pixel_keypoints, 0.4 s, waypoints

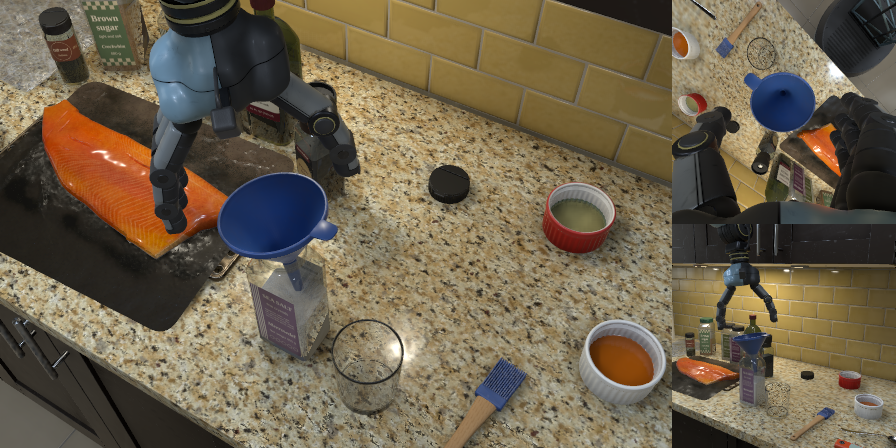R -75 -47 733, 16 67 72, -98 20 4, 145, tips 0 -85 176, 30 83 178, 0 83 178, -30 83 178. Camera 835, -3 -62 -78

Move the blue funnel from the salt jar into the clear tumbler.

R401323543500438542364486535t500513500i500486500m500486500r500486500
